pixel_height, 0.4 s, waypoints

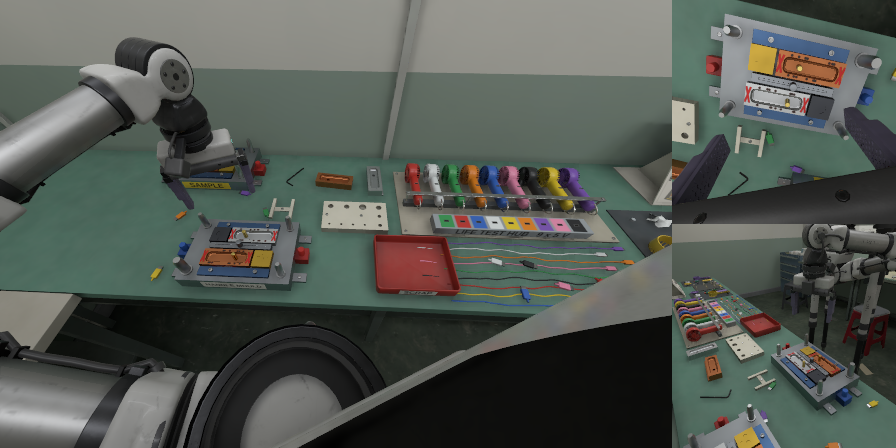R -233 352 352, 0 100 0, -93 0 -38, 110. Base. Head -22 52. Camera 592, 0 79 62, 100 0 0

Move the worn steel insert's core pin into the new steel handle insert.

R229210173500523500460 B500500500
